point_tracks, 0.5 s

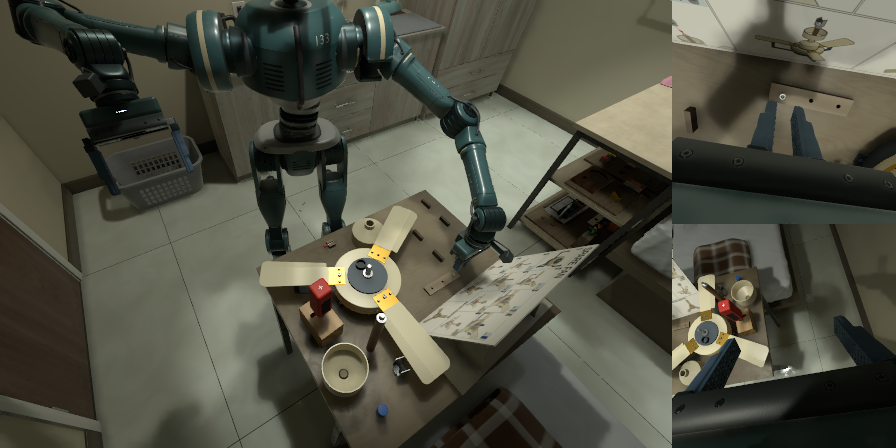R -317 -82 533, 32 93 20, -85 37 -37, 110. L 373 122 922, -3 64 77, -85 38 -35, 19. Base. Camera 1607, 4 -64 -77
0: (119.8, 106.3, 0.509)
1: (190.2, 164.4, 0.557)
2: (109.6, 188.3, 0.509)
10: (474.6, 239.6, 0.830)
11: (454.9, 266.4, 0.915)
12: (464.1, 260.9, 0.929)
base: (0.000, 0.000, 0.000)

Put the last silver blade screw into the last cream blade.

0: (119.9, 106.3, 0.509)
1: (190.3, 164.5, 0.557)
2: (109.7, 188.3, 0.509)
10: (473.4, 241.8, 0.838)
11: (454.0, 268.2, 0.923)
12: (463.0, 262.7, 0.937)
